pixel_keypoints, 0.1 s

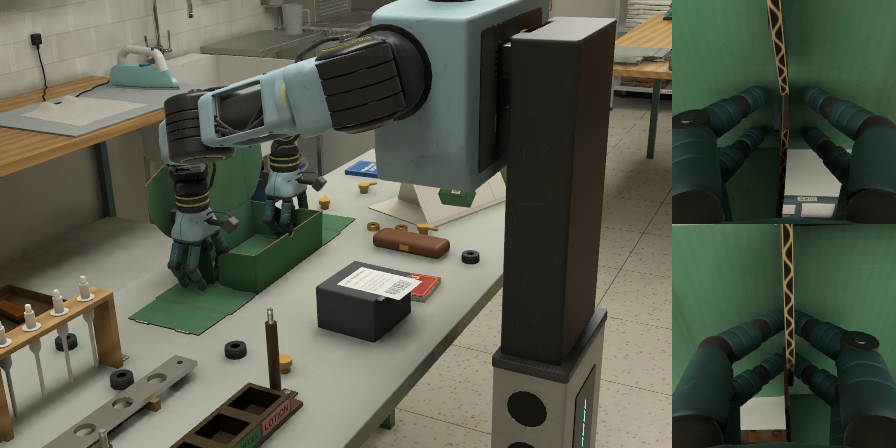R -97 15 1749, 3 94 34, -49 31 -82, 0, tips 19 -4 130, 19 8 131, -19 8 128, -19 -5 127. L -245 95 1565, 5 93 37, -48 35 -80, 25, tips 18 21 131, 19 -20 131, -19 -24 131, -19 24 131. Base. Camera 662, -4 -93 -36

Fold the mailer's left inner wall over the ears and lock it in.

R449430501454511501448516501t499523485i500464474m500473483r500526483 L358479498359577499372564496t501499500i500500501m500504500r500496500 B500500500
